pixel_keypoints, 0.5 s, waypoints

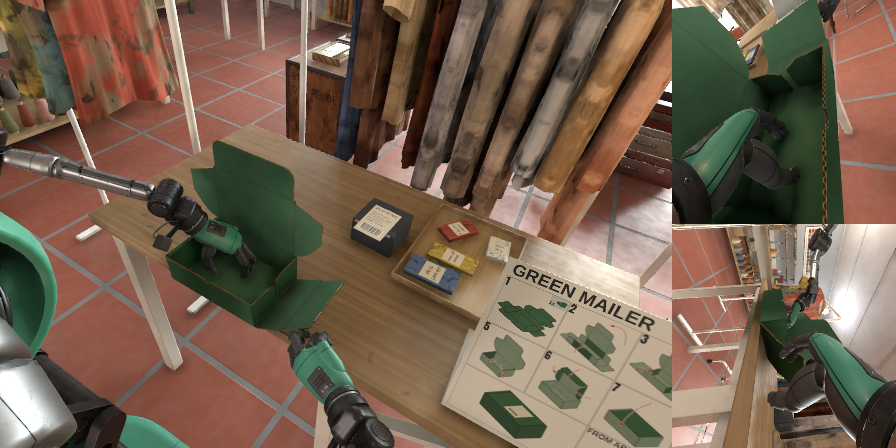R -32 237 734, 9 -11 99, -80 -60 1, 56, tips 15 11 125, 24 83 125, 7 83 125, -10 40 66, -22 39 60. L -247 108 903, -7 75 66, -100 -4 -6, 53, tips 15 -13 124, 23 -81 125, 6 -81 125, -9 -41 63, -22 -39 57. Base. Camera 714, 7 -75 -66

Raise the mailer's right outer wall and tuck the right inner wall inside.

R487706512488669521456635483t500499500i500500500m498500501r500500500l501500500 L386519510375573509409575510t500501500i501500500m500499500r500500500l500500501 B500500500
